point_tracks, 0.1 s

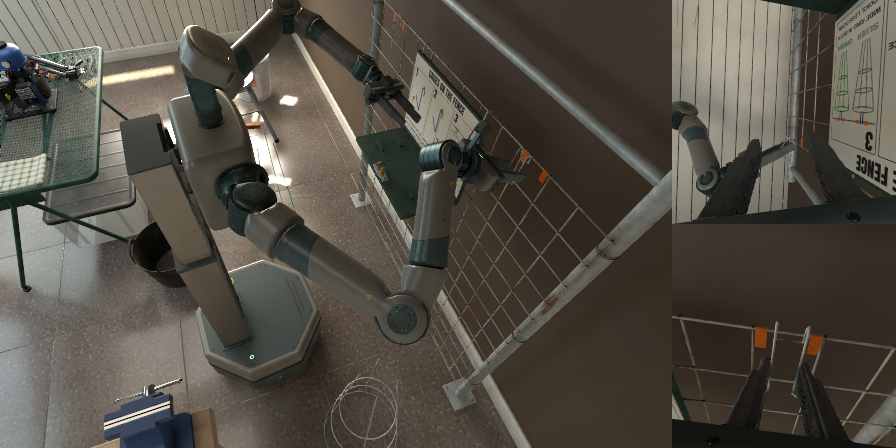R 439 -130 948, 84 3 54, 33 76 -56, 32. L 227 -322 1190, 52 77 -38, 82 -31 49, 55. Base. Camera 1959, 1 -61 -80
0: (481.7, 164.8, 0.884)
1: (506.8, 163.1, 0.963)
2: (519.1, 177.4, 0.934)
10: (386.3, 94.0, 1.235)
11: (416.9, 116.7, 1.208)
12: (399.3, 121.0, 1.172)
base: (0.000, 0.000, 0.000)

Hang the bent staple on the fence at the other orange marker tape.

0: (488.5, 163.5, 0.889)
1: (514.9, 163.1, 0.963)
2: (525.1, 174.4, 0.939)
10: (386.3, 94.0, 1.236)
11: (416.9, 116.8, 1.208)
12: (399.4, 121.1, 1.172)
